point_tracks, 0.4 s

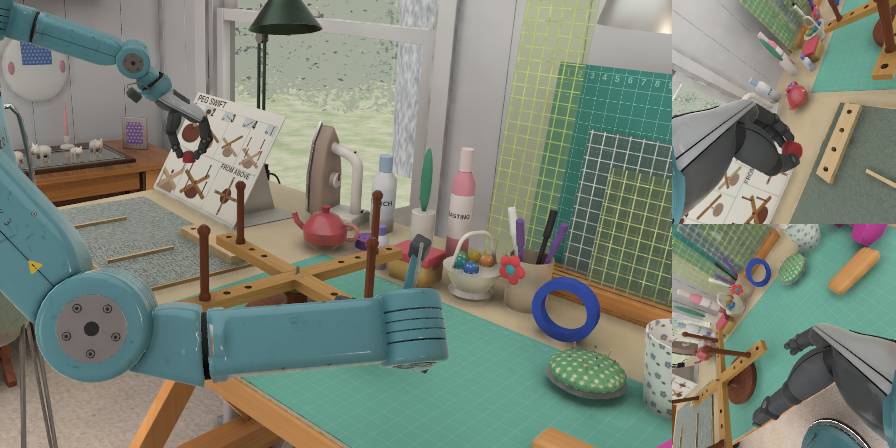R 51 128 879, -51 -8 86, 69 55 46, 96, tips 15 -12 123, 21 106 124, 4 106 125. L -318 -155 1510, -8 90 43, -97 3 -24, 19, tips 15 -30 124, 24 -63 125, 7 -65 125. Base. Camera 573, 5 -95 -32
0: (435.9, 347.6, 0.776)
1: (343.7, 301.9, 0.852)
2: (405.3, 347.0, 0.906)
3: (0.015, -0.012, 0.123)
4: (0.021, 0.106, 0.124)
5: (0.004, 0.106, 0.125)
10: (186.7, 96.7, 1.459)
11: (178.3, 151.2, 1.506)
12: (196.9, 151.0, 1.515)
13: (0.015, -0.030, 0.124)
14: (0.024, -0.063, 0.125)
15: (0.007, -0.065, 0.125)
base: (0.000, 0.000, 0.000)

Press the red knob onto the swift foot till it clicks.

0: (435.7, 347.4, 0.776)
1: (343.5, 301.7, 0.852)
2: (405.2, 346.8, 0.905)
10: (202.2, 76.2, 1.383)
11: (196.7, 134.3, 1.432)
12: (208.8, 134.4, 1.437)
13: (0.017, -0.048, 0.118)
14: (0.022, -0.054, 0.123)
15: (0.006, -0.055, 0.122)
